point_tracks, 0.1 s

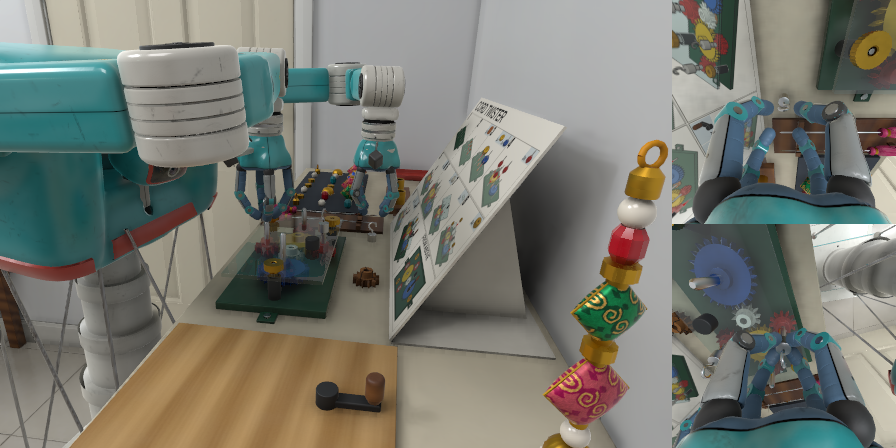R -114 -19 706, -3 94 34, -33 -33 88, 12, tips 0 -13 122, 12 0 122, 0 13 122, -13 0 122. L 70 -32 813, -3 94 34, -79 19 -59, 34, tips 0 24 123, 24 0 123, 0 -24 123, -24 0 123. Base. Camera 314, 3 -94 -34
0: (262.8, 136.4, 0.665)
1: (266.6, 214.4, 0.692)
2: (262.8, 208.2, 0.720)
3: (0.000, -0.013, 0.122)
4: (0.012, 0.000, 0.122)
5: (0.000, 0.013, 0.122)
6: (-0.013, 0.000, 0.122)
10: (376.8, 141.1, 0.772)
11: (361.8, 208.4, 0.797)
12: (383.2, 203.5, 0.829)
13: (0.000, 0.024, 0.123)
14: (0.024, 0.000, 0.123)
15: (0.000, -0.024, 0.123)
16: (-0.024, 0.000, 0.123)
base: (0.000, 0.000, 0.000)

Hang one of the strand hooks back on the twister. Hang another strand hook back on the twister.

0: (262.9, 142.7, 0.667)
1: (266.0, 218.9, 0.700)
2: (263.6, 214.9, 0.717)
3: (0.000, -0.004, 0.117)
4: (-0.001, -0.003, 0.115)
5: (-0.001, 0.000, 0.116)
6: (0.000, -0.003, 0.115)
10: (376.7, 141.1, 0.772)
11: (361.7, 208.4, 0.797)
12: (383.2, 203.5, 0.829)
14: (0.025, 0.000, 0.123)
